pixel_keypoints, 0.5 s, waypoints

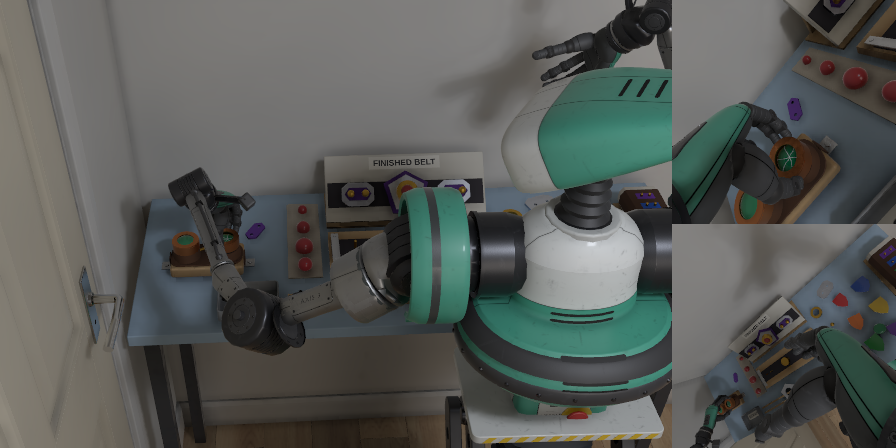R 367 -276 1475, -91 27 30, 36 20 91, 96, tips 15 -12 123, 21 106 124, 4 106 125, -13 107 122, -28 104 102. L -225 25 1716, -1 78 62, -26 60 -76, 47, tips 15 -15 124, 24 -77 125, 6 -78 125, -10 -40 60, -21 -40 54. Base. Camera 1171, 0 -78 -63

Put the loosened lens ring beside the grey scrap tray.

R774232500 L386444500399522508382506493t501489499i499506500m500506499r500499497l500499497 B500500500
